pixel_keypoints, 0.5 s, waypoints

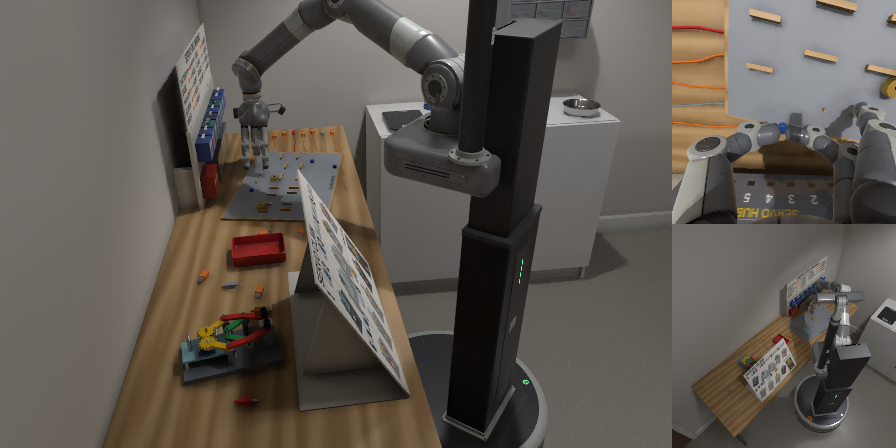R -258 -241 1855, 3 85 52, 5 52 -85, 5, tips 0 -17 158, 30 99 175, 0 12 160, -30 103 173. Base. Camera 1611, -4 -87 -50

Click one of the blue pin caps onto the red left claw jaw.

R416348458420400457420403462t500507496i500498501m500489494r500496501 B500500500
